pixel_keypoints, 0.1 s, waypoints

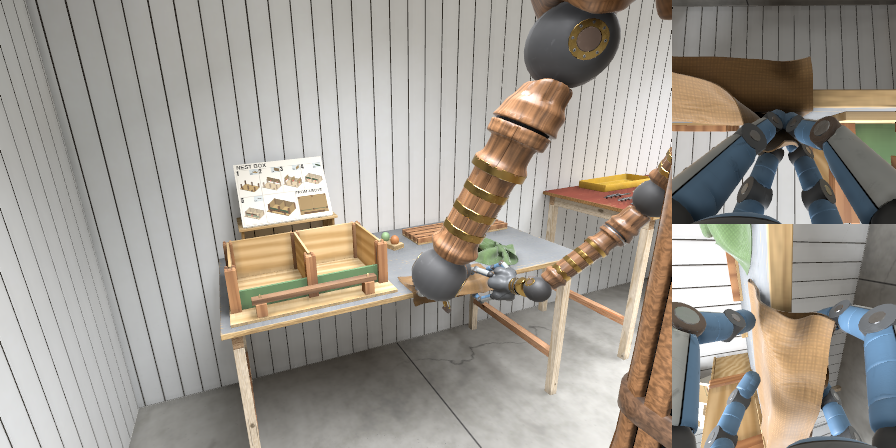R 589 226 1488, -25 4 97, -57 80 -18, 89, tips 0 -53 179, 54 0 179, 0 55 179, -54 0 179. L 319 230 1402, -19 33 92, -52 76 -38, 0, tips 0 10 181, 10 2 184, -1 -10 184, -12 -2 183. Base. Camera 683, -7 -95 -30

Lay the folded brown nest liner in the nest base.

R667588495652568495640597496t500508499i490500499m500490499r509500498 L596580500582593500584586500t500463472i446497454m501556455r553502456 B500500500
